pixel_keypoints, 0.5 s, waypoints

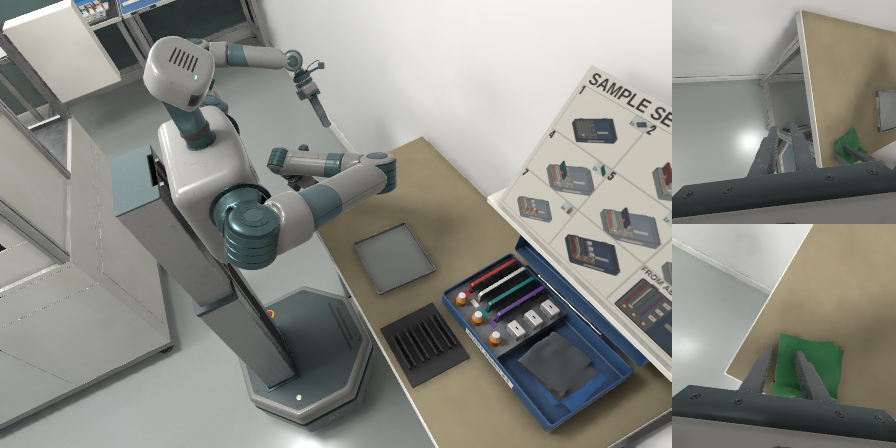R -57 -105 1478, 45 36 82, 67 46 -58, 43. L -39 -394 1580, 46 78 44, 28 34 -90, 23. Base. Camera 1078, -18 -62 -77

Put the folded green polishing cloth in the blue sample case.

R467435501479452498488461503 L474307500
